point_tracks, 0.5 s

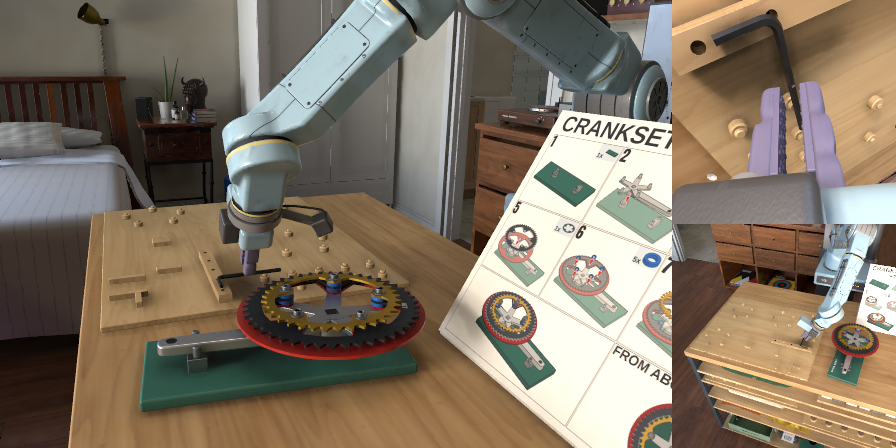R -122 56 793, -18 73 66, -31 -68 67, 10. Base. Camera 1156, 1 -96 -29
0: (255.6, 197.7, 0.715)
1: (250.4, 270.7, 0.783)
2: (245.9, 255.3, 0.803)
base: (0.000, 0.000, 0.000)

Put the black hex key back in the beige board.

0: (256.6, 203.8, 0.711)
1: (250.3, 273.4, 0.785)
2: (245.9, 257.1, 0.803)
